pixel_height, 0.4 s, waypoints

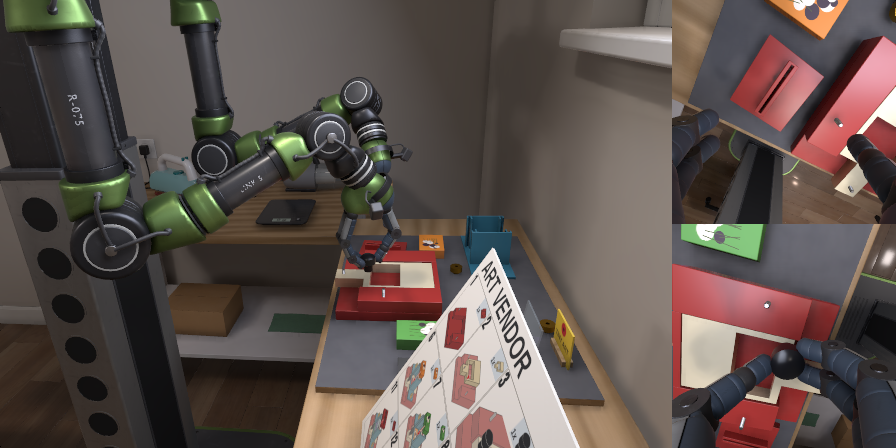R 41 390 774, 0 100 0, -98 0 -22, 17, tips 0 -17 144, 12 18 146, -12 17 146. L 68 381 970, 0 100 0, 30 0 -95, 105, tips 0 62 145, 12 -60 147, -12 -61 146. Base. Camera 506, -2 39 92, 100 5 0

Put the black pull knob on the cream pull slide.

R342248103500482501485t500513495i500488496m500491497 L375210125500500500501t500500500i500500500m500500500 B500500500
